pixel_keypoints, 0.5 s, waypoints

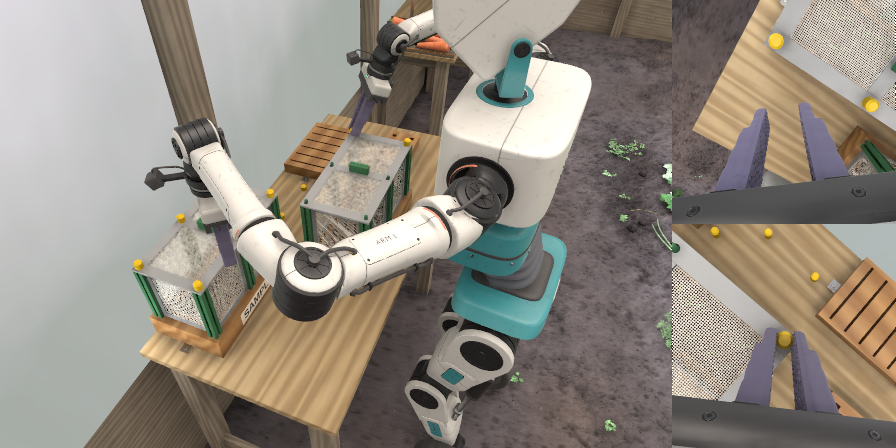R 51 -258 1380, -33 71 62, -16 -69 71, 17. L -208 54 983, 4 71 70, -30 -66 69, 32. Base. Camera 1025, -4 -71 -70

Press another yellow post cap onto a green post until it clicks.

R533296497519357502518352494 L378471501389525501393553501
